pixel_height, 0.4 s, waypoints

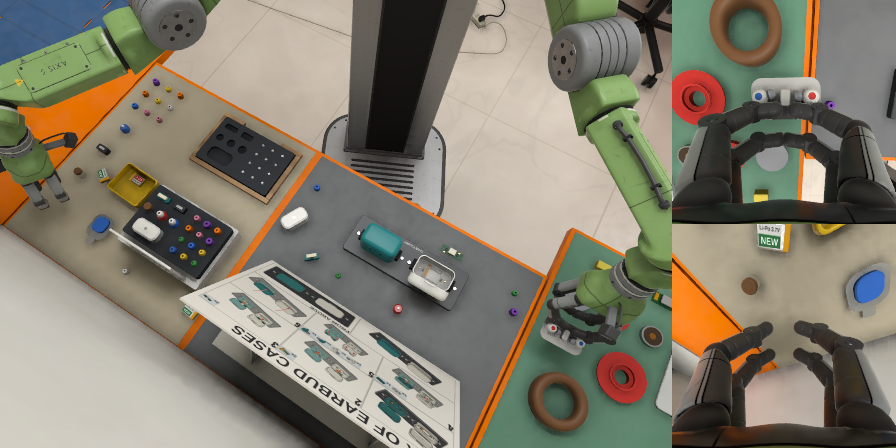R -574 802 372, -19 98 -12, 54 0 -84, 22, tips 18 -19 146, 18 19 146, -18 19 147, -18 -19 147. L 411 789 108, -16 95 -26, -85 0 53, 4, tips 19 11 131, 18 -9 131, -18 -6 130, -18 6 130. Base. Camera 853, 0 94 35, 100 0 0

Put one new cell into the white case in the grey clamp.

R045186063500502500501t500500500i500500500m500499500r500501500 L568322065500500500496t500496497i499507496m500503498r500497498 B500500500
